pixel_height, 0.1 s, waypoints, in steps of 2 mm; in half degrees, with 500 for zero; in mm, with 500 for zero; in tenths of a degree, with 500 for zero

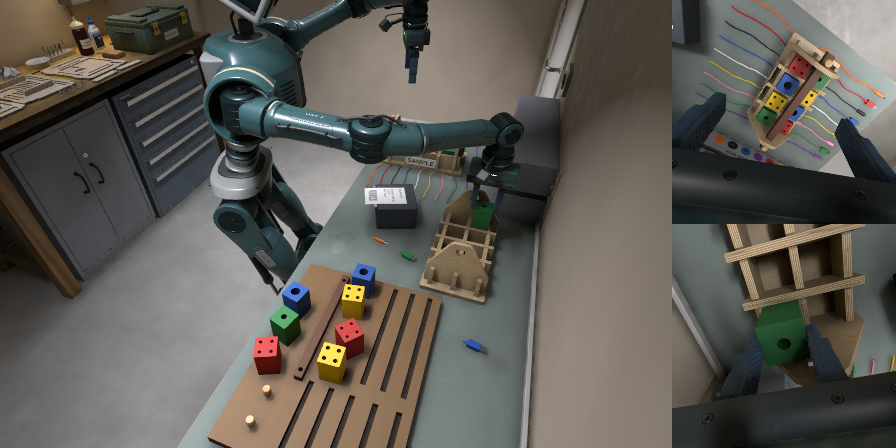R 353 638 808, -1 100 0, -92 0 39, 43. L 205 436 1201, 0 100 0, 5 0 100, 110. Base. Camera 1599, -2 65 76, 100 3 0

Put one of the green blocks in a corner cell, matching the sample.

R481212468500500500490 L409070581 B500500500
